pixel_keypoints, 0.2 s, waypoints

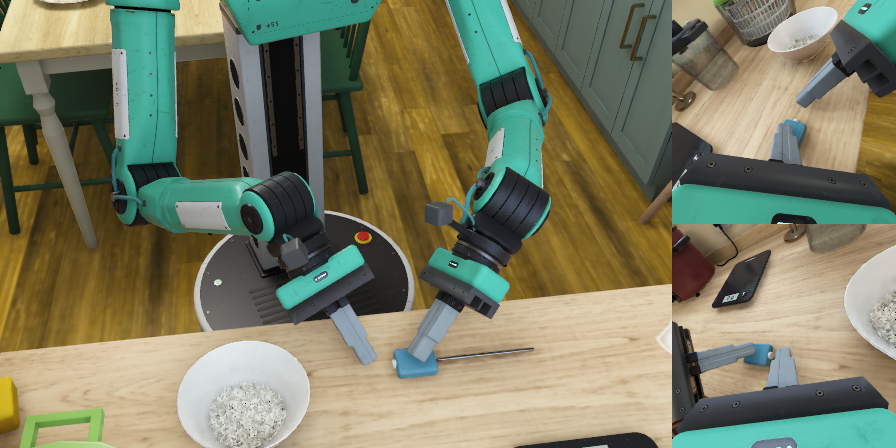R 35 156 851, 52 85 -6, -85 51 -12, 0. L 102 150 848, -54 84 -6, -37 -18 91, 0. Camera 721, -1 -73 -68

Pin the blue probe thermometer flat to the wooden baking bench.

R483575502542694501525710500 L634567510578686512588696507
